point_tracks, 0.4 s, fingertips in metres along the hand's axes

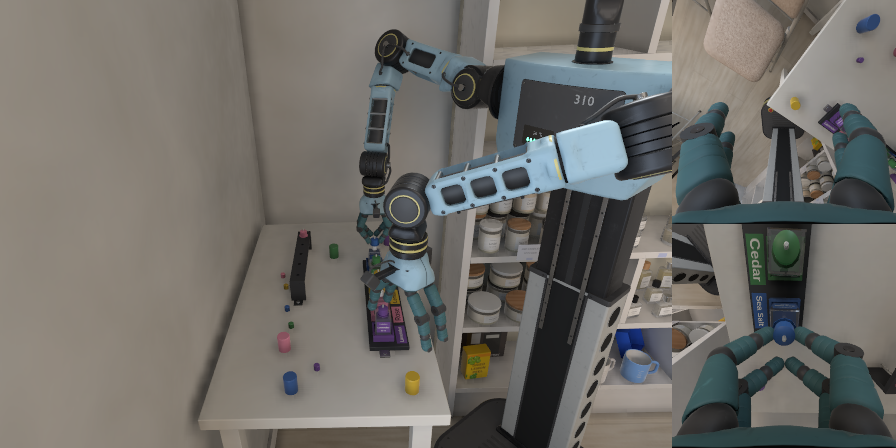R 111 35 1304, 4 89 46, -100 5 1, 17, tips 19 -16 131, 19 17 131, -19 9 128, -19 -7 128. L 119 160 766, 4 89 46, -59 -35 73, 112, tips 19 66 131, 19 -66 131, -19 -66 131, -19 66 131. Base. Camera 741, -4 -89 -46
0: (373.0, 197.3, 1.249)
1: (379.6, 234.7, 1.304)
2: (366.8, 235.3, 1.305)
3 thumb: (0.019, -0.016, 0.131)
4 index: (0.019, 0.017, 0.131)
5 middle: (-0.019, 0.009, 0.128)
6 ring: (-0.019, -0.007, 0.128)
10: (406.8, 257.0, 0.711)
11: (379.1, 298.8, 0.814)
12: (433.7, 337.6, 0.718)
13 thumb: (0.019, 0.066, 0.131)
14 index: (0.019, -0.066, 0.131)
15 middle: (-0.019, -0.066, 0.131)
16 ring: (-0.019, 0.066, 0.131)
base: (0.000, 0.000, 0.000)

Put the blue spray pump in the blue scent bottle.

0: (373.2, 201.6, 1.255)
1: (377.0, 238.8, 1.310)
2: (369.7, 239.1, 1.310)
3 thumb: (0.019, -0.012, 0.130)
4 index: (0.019, 0.009, 0.129)
5 middle: (-0.019, 0.010, 0.129)
6 ring: (-0.019, -0.008, 0.129)
10: (406.9, 257.1, 0.710)
11: (379.2, 298.9, 0.813)
12: (433.8, 337.7, 0.718)
